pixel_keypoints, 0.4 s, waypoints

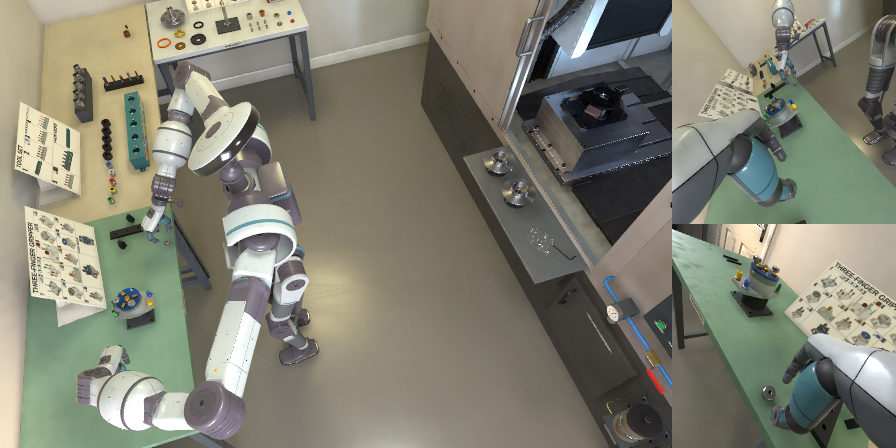R -743 48 2088, 5 54 84, -70 62 -35, 25, tips 22 26 153, 22 90 155, 9 54 93. L -702 485 1641, 4 54 84, 34 79 -52, 19, tips 22 -31 153, 23 -85 155, 9 -55 93. Base. Camera 1805, -5 -53 -84

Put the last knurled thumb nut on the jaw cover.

R319500505335516506324529504t500500500i500500500m500500500 L276697500t500500500i500500500m500500500 B500500500
